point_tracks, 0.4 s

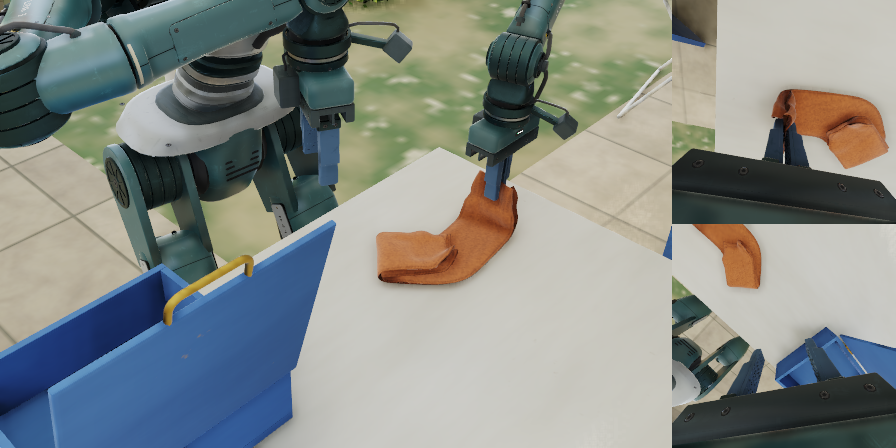R -18 -74 933, 1 79 61, 29 58 -76, 57. L 234 -52 1226, -1 80 60, -70 42 -58, 5. Base. Camera 768, 0 -80 -61
0: (316.5, 58.8, 0.860)
1: (309.6, 139.3, 0.963)
2: (328.5, 175.2, 0.904)
10: (505.2, 116.6, 1.154)
11: (489.1, 191.3, 1.219)
12: (499.0, 184.6, 1.233)
base: (0.000, 0.000, 0.000)

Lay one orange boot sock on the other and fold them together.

0: (316.2, 59.2, 0.861)
1: (309.4, 139.7, 0.963)
2: (328.3, 175.6, 0.904)
10: (477.8, 113.3, 1.094)
11: (463.1, 190.5, 1.162)
12: (473.5, 185.7, 1.172)
